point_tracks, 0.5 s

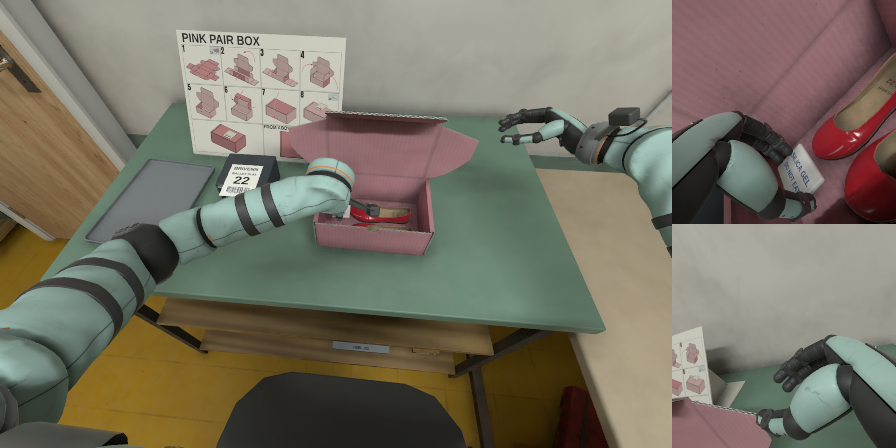R 312 -169 528, -88 5 47, 25 -79 56, 30, tips 13 18 104, 18 60 105, 3 61 105. L 12 -40 651, 1 55 83, -11 83 -55, 42, tips 12 -11 104, 17 -65 105, 3 -67 106. Base. Head 6 50. Camera 1409, -1 -58 -81
0: (591.3, 115.4, 0.472)
1: (507.1, 138.6, 0.514)
2: (505.0, 122.0, 0.542)
3: (0.013, 0.018, 0.104)
4: (0.018, 0.060, 0.105)
5: (0.003, 0.061, 0.105)
10: (340.6, 167.3, 0.551)
11: (338.8, 216.7, 0.634)
12: (341.6, 194.6, 0.668)
13: (0.012, -0.011, 0.104)
14: (0.017, -0.065, 0.105)
15: (0.003, -0.067, 0.106)
base: (0.000, 0.000, 0.000)
head: (0.099, 0.866)

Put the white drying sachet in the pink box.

0: (591.8, 115.5, 0.472)
1: (507.5, 138.7, 0.514)
2: (505.3, 122.1, 0.542)
5: (0.003, 0.060, 0.105)
10: (339.0, 181.2, 0.581)
11: (338.1, 224.0, 0.668)
12: (340.2, 207.5, 0.694)
13: (0.013, -0.023, 0.103)
14: (0.017, -0.058, 0.104)
15: (0.003, -0.060, 0.105)
